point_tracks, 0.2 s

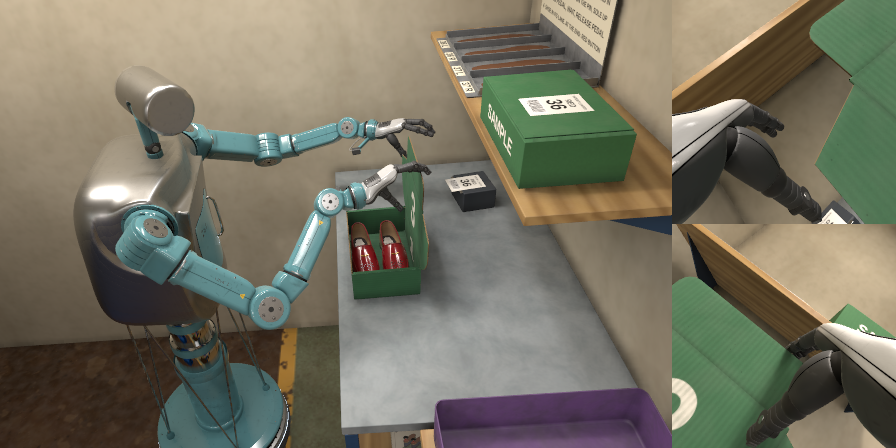R 189 -88 1337, 83 26 49, 48 -79 -38, 96, tips 15 -12 123, 21 106 124, 4 106 125. L 251 -239 1629, 81 57 16, -52 57 64, 96, tips 15 12 123, 21 -105 124, 4 -106 125. Base. Camera 1901, -8 -80 -60
0: (372.4, 173.1, 1.278)
1: (398.5, 206.4, 1.359)
2: (423.0, 168.6, 1.314)
3: (0.015, -0.012, 0.123)
4: (0.021, 0.106, 0.124)
5: (0.004, 0.106, 0.125)
10: (386.1, 121.0, 1.610)
11: (405.6, 156.9, 1.665)
12: (429.3, 131.8, 1.592)
13: (0.015, 0.012, 0.123)
14: (0.021, -0.105, 0.124)
15: (0.004, -0.106, 0.125)
base: (0.000, 0.000, 0.000)

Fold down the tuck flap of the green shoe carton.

0: (365.2, 177.5, 1.284)
1: (392.8, 209.5, 1.365)
2: (416.0, 171.5, 1.319)
3: (0.015, -0.012, 0.124)
4: (0.021, 0.105, 0.125)
10: (386.1, 121.1, 1.610)
11: (405.6, 156.9, 1.665)
12: (429.3, 131.9, 1.592)
14: (0.021, -0.105, 0.125)
15: (0.004, -0.106, 0.126)
